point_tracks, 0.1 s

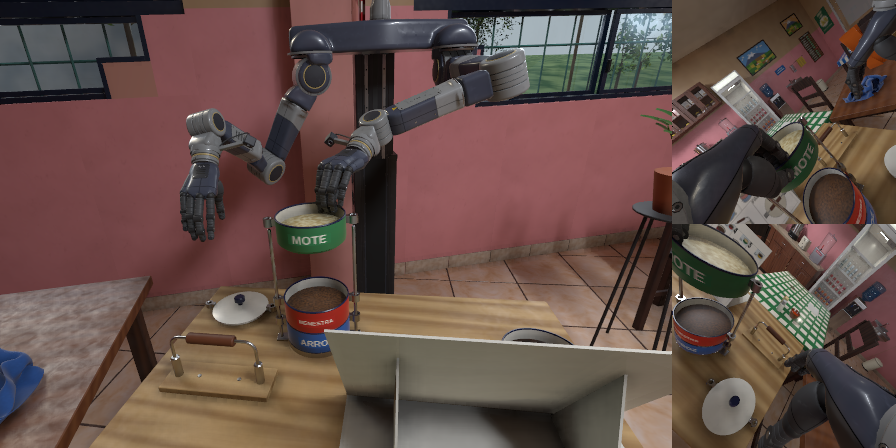R -275 1 816, 5 92 38, 4 38 -92, 96, tips 15 -12 123, 21 106 124, 4 106 125, -13 107 122, -28 104 102. L -20 -34 745, -20 98 -1, 53 11 84, 0, tips 16 -41 124, 21 -54 126, 4 -53 125, -12 -57 121, -27 -62 109. Base. Camera 529, -4 -92 -38
0: (204.4, 171.8, 0.770)
1: (220.7, 214.2, 0.870)
2: (206.8, 233.7, 0.763)
3: (0.015, -0.012, 0.123)
4: (0.021, 0.106, 0.124)
5: (0.004, 0.106, 0.125)
6: (-0.013, 0.107, 0.122)
7: (-0.028, 0.104, 0.102)
10: (336.6, 150.0, 0.746)
11: (327.9, 207.2, 0.753)
12: (322.5, 205.7, 0.737)
13: (0.016, -0.041, 0.124)
14: (0.021, -0.054, 0.126)
15: (0.004, -0.053, 0.125)
16: (-0.012, -0.057, 0.121)
17: (-0.027, -0.062, 0.109)
base: (0.000, 0.000, 0.000)

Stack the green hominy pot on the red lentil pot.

0: (204.5, 171.7, 0.771)
1: (220.8, 214.1, 0.870)
2: (206.9, 233.5, 0.763)
10: (337.1, 155.6, 0.751)
11: (328.3, 212.3, 0.757)
12: (323.1, 210.9, 0.740)
13: (0.016, -0.077, 0.103)
14: (0.019, -0.031, 0.114)
15: (0.004, -0.044, 0.120)
16: (-0.012, -0.053, 0.119)
17: (-0.027, -0.061, 0.109)
